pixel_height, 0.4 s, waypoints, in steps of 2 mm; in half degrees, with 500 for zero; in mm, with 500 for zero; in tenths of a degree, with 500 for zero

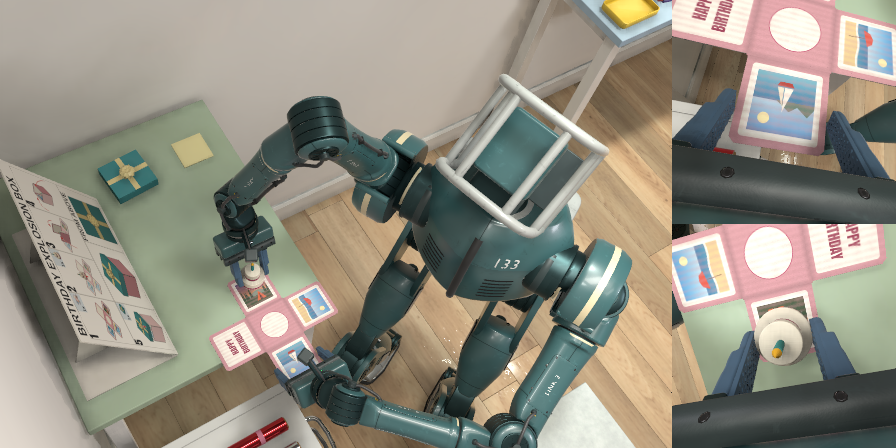R -47 1407 692, 16 94 -29, -86 -1 -52, 48. L 61 1467 524, -37 71 60, 86 0 52, 86. Base. Camera 2285, 8 86 50, 100 -9 0

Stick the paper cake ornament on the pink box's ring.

R259288438500500500495 L300365409501501500524 B500500500
